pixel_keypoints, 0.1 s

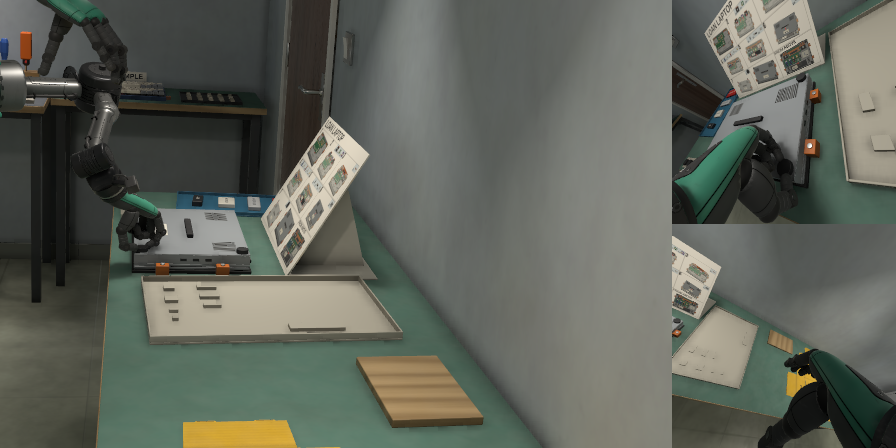R -389 -233 1489, -8 96 27, 99 10 -4, 96, tips 15 -12 123, 21 106 124, 4 106 125, -13 107 122, -28 104 102. L -392 56 1951, -8 96 28, -69 14 -71, 9, tips 18 -29 106, 18 -64 107, 6 -44 72, -9 -40 63, -21 -39 57. Base. Camera 658, 8 -96 -27

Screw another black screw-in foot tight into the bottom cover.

R248153500 L307454500301541504311540497t501490497i502511496m500500497r499500497l500500498 B500500500
